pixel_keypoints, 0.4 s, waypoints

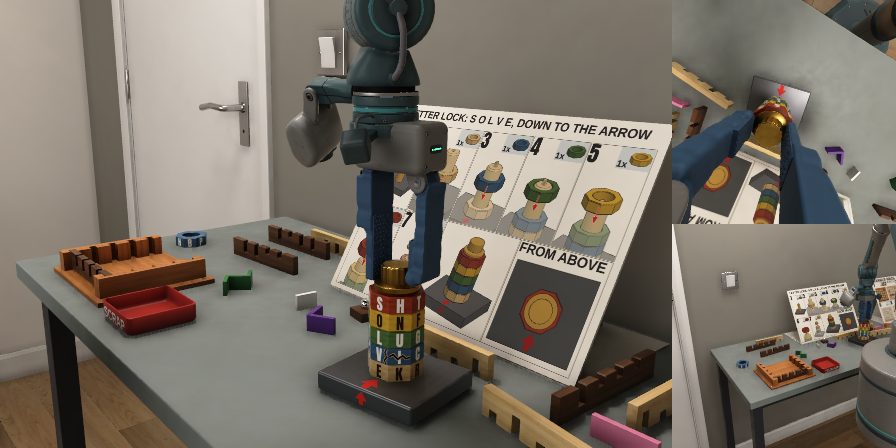R 48 43 704, 0 97 24, -74 -16 66, 38. Base. Camera 340, 0 -97 -24

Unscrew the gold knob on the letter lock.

R549382498570567498526550498 B500501500
